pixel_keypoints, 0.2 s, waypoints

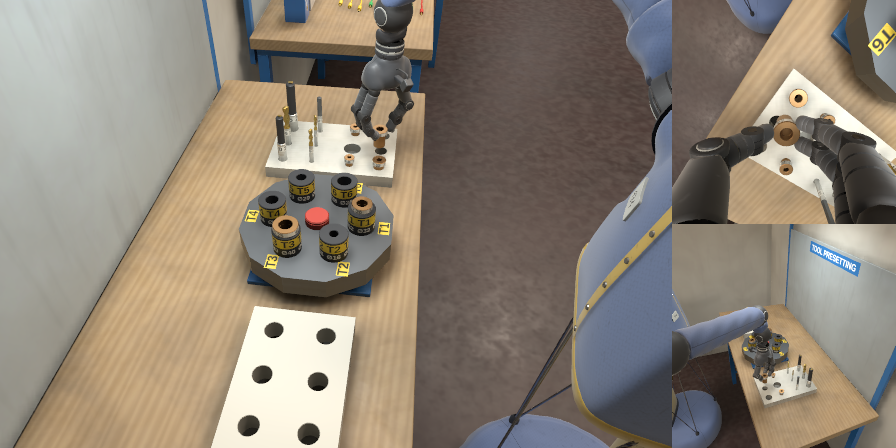R 105 -225 1229, -3 73 69, -91 27 -32, 26, tips 0 -24 176, 15 24 178, -15 25 178. Base. Camera 805, 0 -72 -70

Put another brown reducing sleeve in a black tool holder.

R542280458544352459532356463t500511497i500492497m500491498 B500500500
